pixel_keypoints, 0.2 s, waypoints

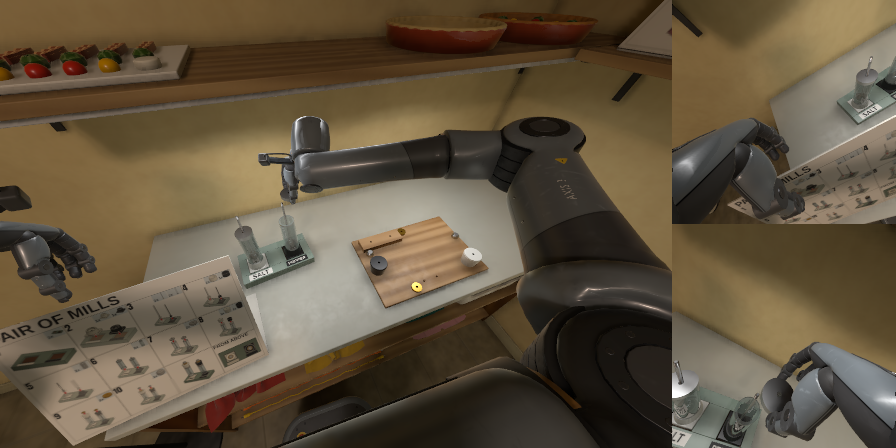R -126 -90 624, -16 72 67, -29 -69 67, 27, tips 17 16 124, 26 74 125, 6 45 63, -14 43 56. L -448 94 380, 18 86 48, 50 34 -80, 59, tips 17 -9 124, 27 -85 125, 6 -85 125, -16 -85 121. Base. Head -16 47. Camera 679, 0 -68 -73

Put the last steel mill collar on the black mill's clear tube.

R453391497454457506451446489t502511499i499489498m500500500r500500500 L176489500225603494246562505t500500500i500500500m500500500r500500500 B500500500
